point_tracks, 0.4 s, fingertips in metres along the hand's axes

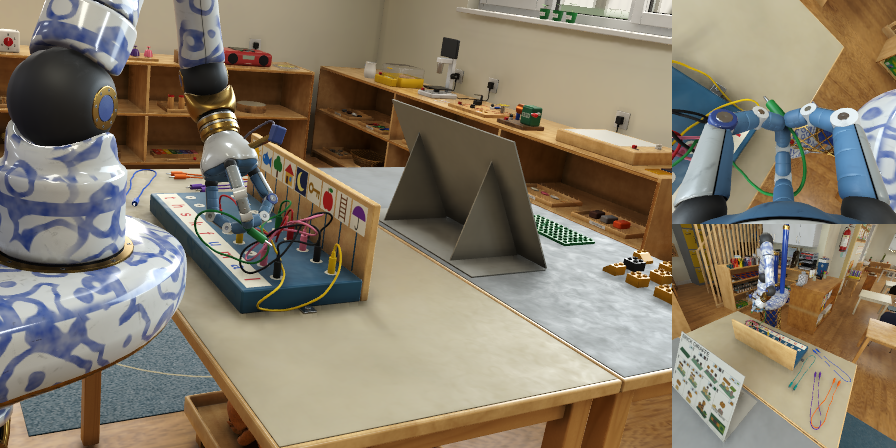R -128 8 1118, 30 93 -22, -78 11 -61, 2, tips 0 -7 130, 9 3 133, -8 3 133. Base. Camera 1244, 12 -95 -30
0: (225.4, 153.8, 1.144)
1: (253.6, 227.8, 1.124)
2: (241.0, 229.4, 1.111)
3 thumb: (0.000, -0.007, 0.130)
4 index: (0.009, 0.003, 0.133)
5 middle: (-0.008, 0.003, 0.133)
base: (0.000, 0.000, 0.000)

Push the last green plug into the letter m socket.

0: (223.7, 147.1, 1.180)
1: (252.8, 218.5, 1.165)
2: (245.5, 218.2, 1.147)
3 thumb: (0.000, -0.004, 0.128)
4 index: (0.000, 0.000, 0.126)
5 middle: (0.003, -0.001, 0.125)
